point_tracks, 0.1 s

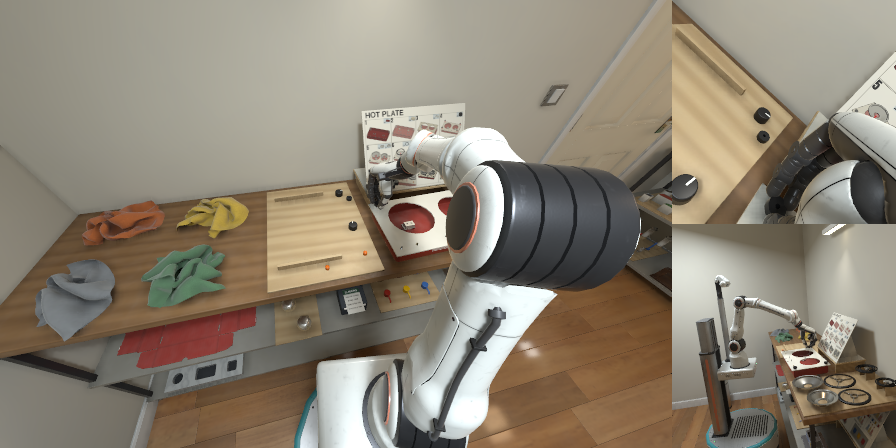R 156 -83 823, 1 70 71, -38 -66 65, 14, tips 22 48 177, 34 85 178, 9 82 177, -14 60 79, -31 60 72. Base. Head -5 45. Camera 621, 0 -71 -71
0: (382.1, 172.3, 0.737)
1: (379.7, 203.2, 0.812)
2: (375.1, 197.7, 0.834)
3: (0.022, 0.048, 0.177)
4: (0.034, 0.085, 0.178)
5: (0.009, 0.082, 0.177)
6: (-0.014, 0.060, 0.079)
7: (-0.031, 0.060, 0.072)
base: (0.000, 0.000, 0.000)
head: (-0.087, 0.787)

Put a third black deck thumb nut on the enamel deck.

0: (382.1, 172.4, 0.736)
1: (378.7, 202.2, 0.815)
2: (376.0, 199.0, 0.828)
3: (0.023, 0.071, 0.169)
4: (0.032, 0.074, 0.174)
5: (0.008, 0.073, 0.173)
6: (-0.014, 0.061, 0.079)
7: (-0.030, 0.059, 0.072)
head: (-0.087, 0.784)
